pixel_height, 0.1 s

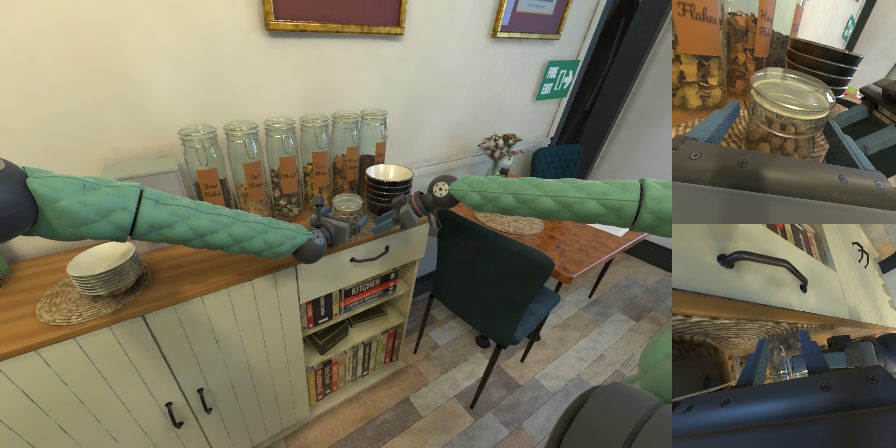R 120 430 700, -76 62 22, -28 0 -96, 40. L 31 406 723, 47 9 88, 88 0 -47, 110. Camera 463, 0 52 86, 100 0 0

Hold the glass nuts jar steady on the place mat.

R376225034500500500500 L346214057501500500460
